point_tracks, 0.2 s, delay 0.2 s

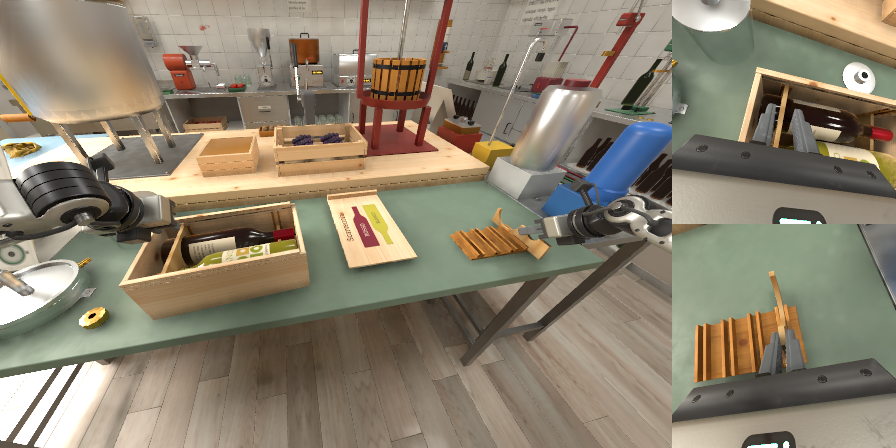R 524 18 615, -13 16 98, 98 -12 15, 7. L -360 6 472, -17 20 96, 97 -16 20, 24. Base. Camera 452, 0 -78 -63
0: (577.6, 222.5, 0.498)
1: (521.5, 230.4, 0.613)
2: (529.9, 229.1, 0.617)
10: (121.5, 211.5, 0.356)
11: (175.9, 224.1, 0.476)
12: (152.4, 227.6, 0.467)
base: (0.000, 0.000, 0.000)

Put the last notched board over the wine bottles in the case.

0: (583.7, 210.4, 0.478)
1: (525.7, 220.3, 0.595)
2: (532.1, 219.1, 0.598)
10: (125.2, 196.0, 0.334)
11: (196.3, 212.5, 0.451)
12: (172.2, 218.7, 0.452)
